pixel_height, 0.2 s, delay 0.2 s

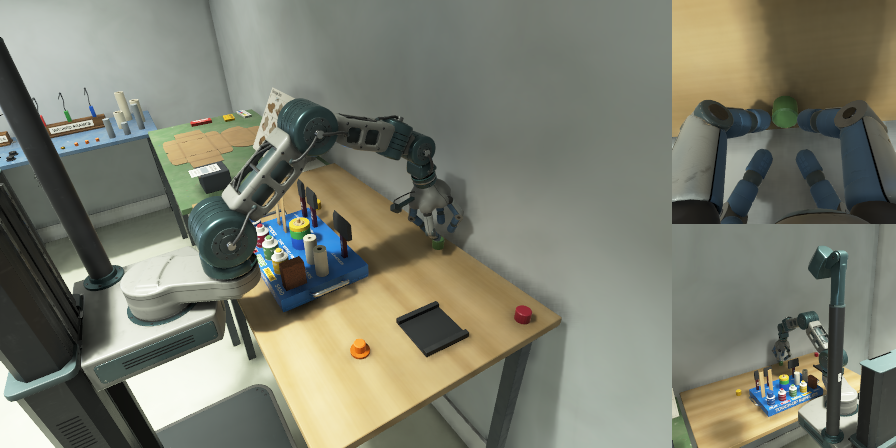R 232 610 915, 28 95 11, 36 -21 91, 45, tips 0 -32 157, 32 0 157, 0 32 157, -31 0 157. Base. Camera 676, -4 53 85, 100 8 0

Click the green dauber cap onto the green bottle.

R437237030501500500501t500501500i499500500m500500500r500500500 B500500500
